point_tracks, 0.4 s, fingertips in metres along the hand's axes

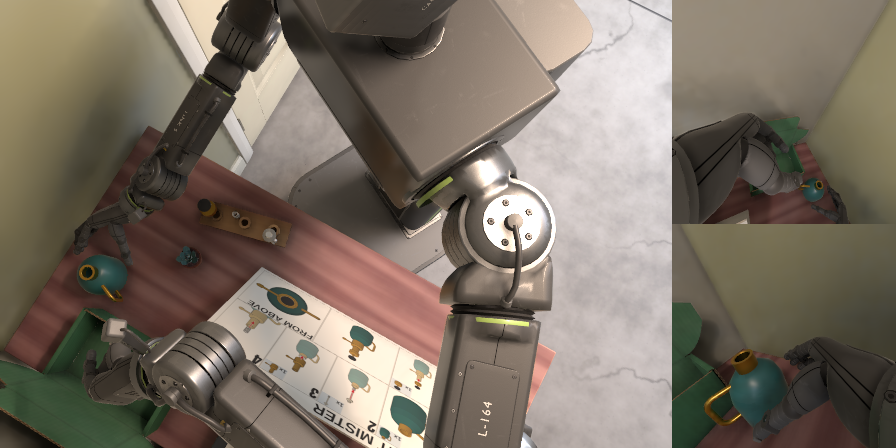R -441 58 1056, -20 90 40, -97 -23 4, 81, tips 13 -10 103, 18 89 104, 3 90 105, -11 90 102, -24 88 86. L -286 146 676, -53 -41 74, 53 -84 -8, 18, tips 12 -17 104, 13 -59 105, 5 -37 62, -8 -34 55, -18 -33 49. Base. Camera 1106, 0 -16 -99
0: (104.5, 195.9, 1.008)
1: (127.9, 259.9, 1.054)
2: (77.2, 247.6, 1.058)
3 thumb: (0.013, -0.010, 0.103)
4 index: (0.018, 0.089, 0.104)
5 middle: (0.003, 0.090, 0.105)
6 ring: (-0.011, 0.090, 0.102)
7 little: (-0.024, 0.088, 0.086)
10: (124.1, 407.9, 0.586)
11: (107.4, 330.1, 0.674)
12: (91.8, 355.9, 0.677)
13 thumb: (0.012, -0.017, 0.104)
14 index: (0.013, -0.059, 0.105)
15 middle: (0.005, -0.037, 0.062)
16 ring: (-0.008, -0.034, 0.055)
17 little: (-0.018, -0.033, 0.049)
base: (0.000, 0.000, 0.000)

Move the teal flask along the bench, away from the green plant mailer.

0: (100.1, 216.9, 1.012)
1: (123.1, 279.9, 1.058)
2: (72.8, 267.1, 1.062)
10: (124.3, 408.1, 0.586)
11: (108.1, 329.5, 0.674)
12: (91.5, 356.8, 0.677)
13 thumb: (0.013, -0.016, 0.104)
14 index: (0.012, -0.062, 0.106)
15 middle: (0.004, -0.037, 0.062)
16 ring: (-0.008, -0.033, 0.056)
17 little: (-0.018, -0.033, 0.051)
